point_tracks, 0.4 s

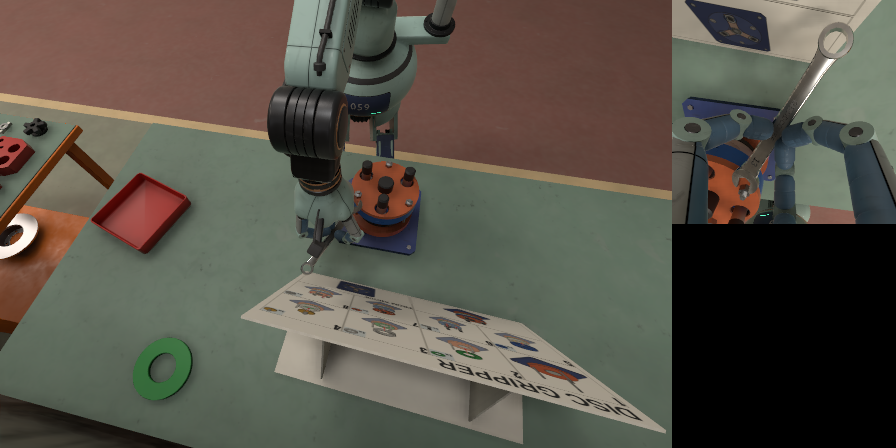R -10 13 566, 8 50 86, -82 -47 34, 6, tips 0 -19 134, 6 4 133, -6 4 132. Base. Camera 614, -2 -48 -88
0: (322.0, 191.3, 0.463)
1: (335.3, 233.6, 0.562)
2: (323.7, 226.8, 0.571)
3: (0.000, -0.019, 0.134)
4: (0.006, 0.004, 0.133)
5: (-0.006, 0.004, 0.132)
base: (0.000, 0.000, 0.000)

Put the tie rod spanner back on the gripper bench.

0: (321.0, 184.6, 0.451)
1: (333.7, 229.2, 0.550)
2: (324.6, 224.0, 0.557)
3: (0.000, -0.010, 0.128)
4: (-0.004, -0.002, 0.125)
5: (0.003, -0.002, 0.125)
